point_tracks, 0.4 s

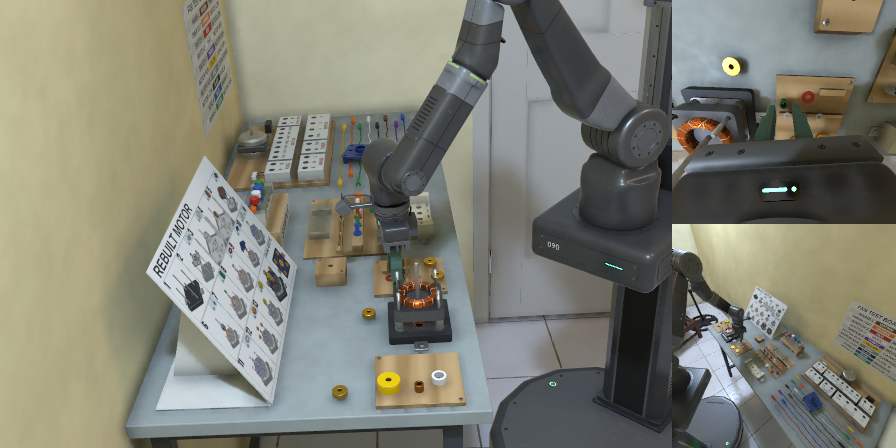R 113 88 1450, 9 88 47, -9 -47 88, 23. Base. Camera 826, -9 -88 -47
0: (390.6, 213.7, 1.393)
1: (396.1, 275.3, 1.431)
2: (392.5, 263.6, 1.469)
base: (0.000, 0.000, 0.000)

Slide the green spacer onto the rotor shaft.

0: (391.6, 223.6, 1.402)
1: (397.1, 284.5, 1.440)
2: (393.5, 272.7, 1.478)
